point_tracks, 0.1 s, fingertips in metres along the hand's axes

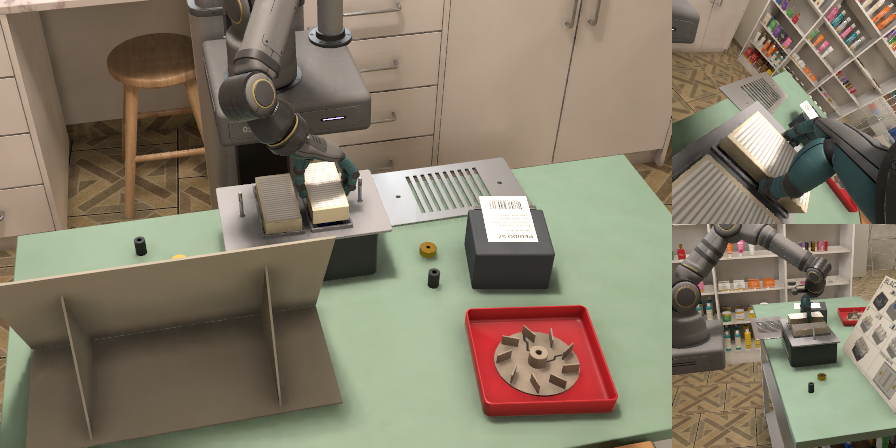R -21 -54 1387, 0 77 64, 98 -13 15, 51, tips 13 10 105, 20 74 106, 5 74 105. Base. Camera 1748, 0 -77 -64
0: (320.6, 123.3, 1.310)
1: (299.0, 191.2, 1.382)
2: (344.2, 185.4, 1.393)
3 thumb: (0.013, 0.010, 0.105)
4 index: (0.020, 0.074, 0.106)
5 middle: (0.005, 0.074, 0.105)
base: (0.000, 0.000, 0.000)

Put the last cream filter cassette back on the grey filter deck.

0: (321.5, 126.2, 1.316)
1: (304.1, 193.1, 1.388)
2: (339.8, 189.1, 1.396)
3 thumb: (0.014, 0.024, 0.103)
4 index: (0.020, 0.067, 0.106)
5 middle: (0.005, 0.067, 0.104)
